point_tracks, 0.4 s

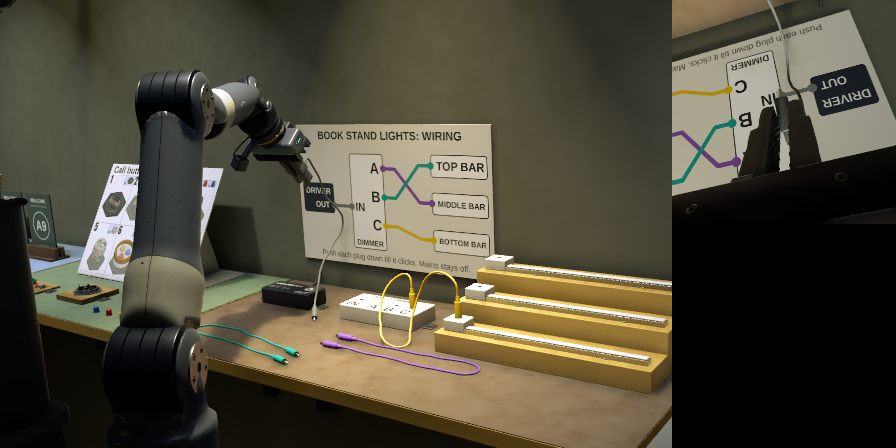R -67 -95 1627, 45 59 67, -80 -6 60, 10. Base. Camera 497, -7 -98 -20
0: (271.0, 135.6, 1.546)
1: (307.4, 175.4, 1.617)
2: (295.7, 174.9, 1.636)
base: (0.000, 0.000, 0.000)

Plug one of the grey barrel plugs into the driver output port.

0: (266.8, 183.1, 1.591)
1: (307.8, 220.0, 1.648)
2: (302.1, 218.9, 1.664)
